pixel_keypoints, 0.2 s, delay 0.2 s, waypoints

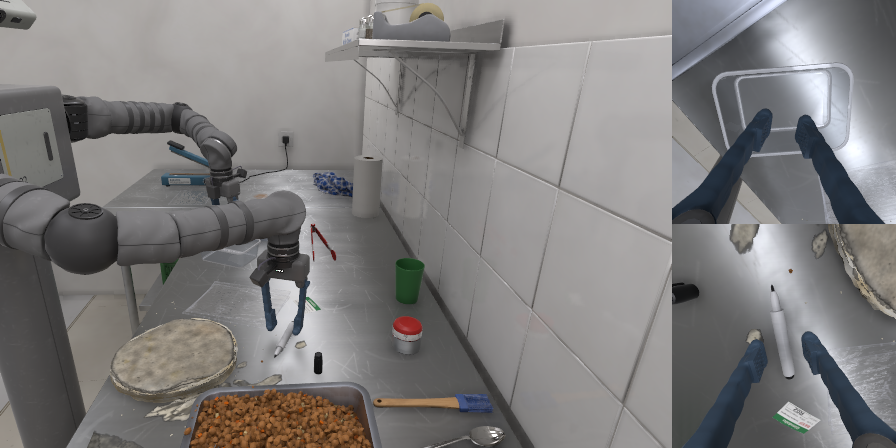R -110 214 903, -3 93 35, -97 -11 20, 41. L -326 21 1264, 0 92 39, 82 23 -53, 28. Camera 565, 3 -94 -35

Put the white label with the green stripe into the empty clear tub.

R447584507461661508437655506 L389453495400514493387507497
